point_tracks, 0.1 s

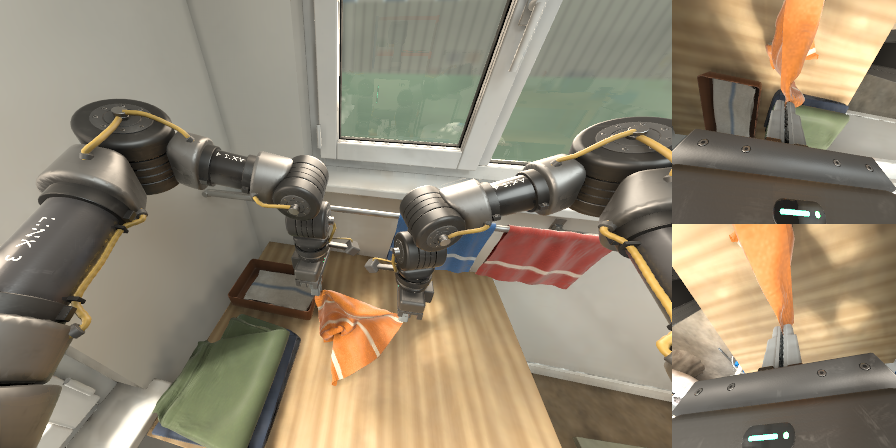R 160 215 534, 4 81 58, 21 -58 79, 2. L -48 158 548, 1 81 59, -21 58 -79, 2. Base. Head 3 39. Camera 744, 0 -78 -63
0: (410.3, 280.1, 0.464)
1: (402.7, 318.0, 0.525)
2: (402.4, 309.6, 0.542)
10: (311.9, 251.8, 0.478)
11: (314.2, 291.6, 0.540)
12: (316.7, 284.3, 0.557)
base: (0.000, 0.000, 0.000)
head: (0.051, 0.681)

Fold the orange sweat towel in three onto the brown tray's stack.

0: (413.2, 275.1, 0.440)
1: (405.9, 316.7, 0.498)
2: (405.5, 309.0, 0.514)
10: (309.7, 246.0, 0.452)
11: (312.2, 289.9, 0.510)
12: (314.8, 282.8, 0.527)
base: (0.000, 0.000, -0.001)
